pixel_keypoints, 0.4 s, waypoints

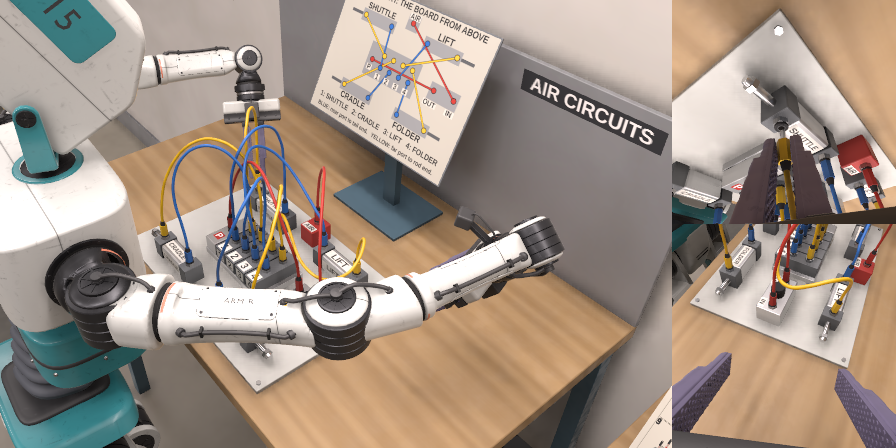R 144 117 1138, -52 35 78, 58 -52 63, 110. L -183 -119 1566, 8 99 10, 99 -9 12, 14. Base. Camera 1000, 0 -77 -64

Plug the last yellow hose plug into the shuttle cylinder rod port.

R631570500 L416352505426428504417429505
